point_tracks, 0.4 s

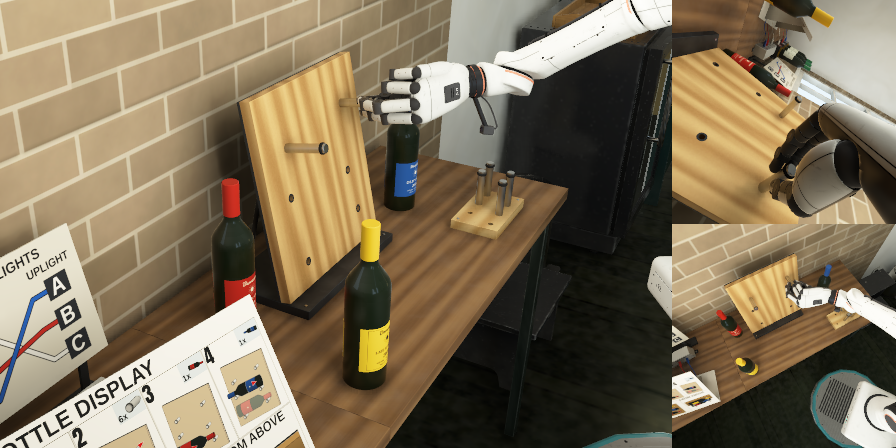R 67 -237 1662, -92 -5 40, -38 41 -83, 9, tips 20 49 176, 33 75 177, 9 83 178, -14 61 79, -31 59 72. Base. Camera 897, 2 -88 -47
0: (427.1, 103.2, 1.614)
1: (371.5, 101.3, 1.674)
2: (366.4, 105.5, 1.650)
3: (0.020, 0.049, 0.176)
4: (0.033, 0.075, 0.177)
5: (0.009, 0.083, 0.178)
6: (-0.014, 0.061, 0.079)
7: (-0.031, 0.059, 0.072)
base: (0.000, 0.000, 0.000)

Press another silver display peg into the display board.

0: (437.0, 103.0, 1.604)
1: (382.5, 99.5, 1.673)
2: (373.7, 107.0, 1.631)
3: (0.021, 0.038, 0.176)
4: (0.034, 0.094, 0.178)
5: (0.009, 0.094, 0.178)
6: (-0.014, 0.060, 0.084)
7: (-0.031, 0.057, 0.077)
